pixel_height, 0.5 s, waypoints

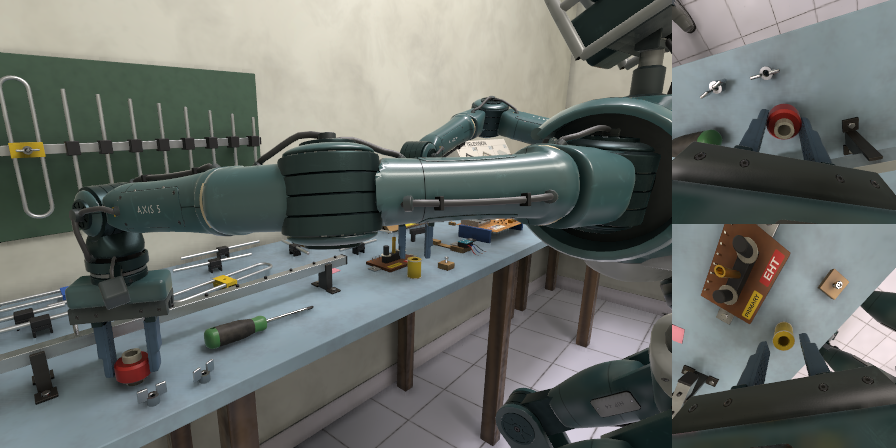R 168 265 806, 0 100 1, 100 0 -4, 43. L -278 296 454, -1 100 -1, -98 -1 -22, 43. Base. Camera 323, -1 24 97, 100 2 0

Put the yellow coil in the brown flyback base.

R414262033500500500457 L132363026500500500490 B500500500
